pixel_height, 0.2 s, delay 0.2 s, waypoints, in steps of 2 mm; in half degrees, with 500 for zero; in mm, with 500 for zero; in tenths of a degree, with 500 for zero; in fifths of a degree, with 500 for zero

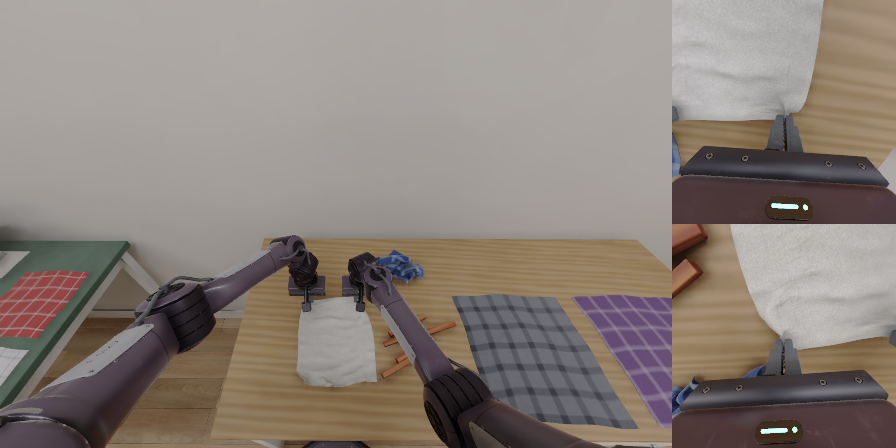R 74 777 417, 0 100 8, -100 0 0, 2. L -87 777 416, 0 100 8, -100 0 -1, 2. Base. Head 0 45. Camera 1633, 0 71 70, 100 0 0

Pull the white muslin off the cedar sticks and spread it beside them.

R357300419492500500502 L310299419492500500501 B500500500 E500500
